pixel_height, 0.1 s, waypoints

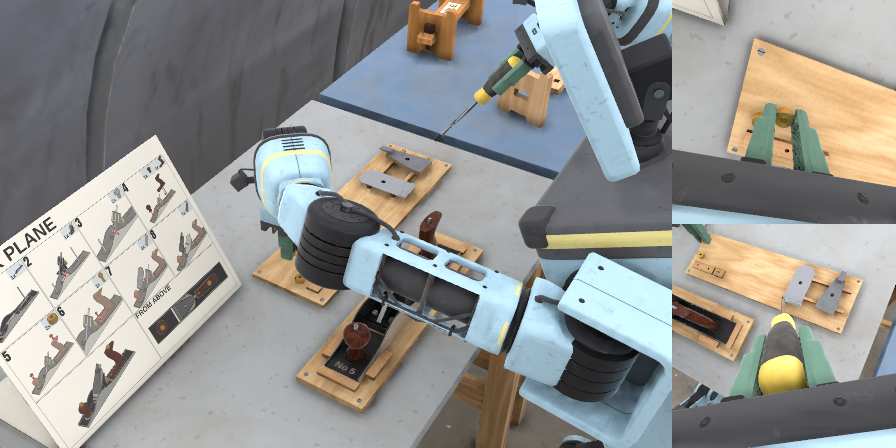R 291 763 1339, -65 76 -4, -5 1 100, 29. L -80 969 1124, 0 100 -1, 44 0 90, 17. Base. Camera 1025, 0 63 78, 100 0 0

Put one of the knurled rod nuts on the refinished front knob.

R498081263500500499471 L311265086499452499493 B500500500
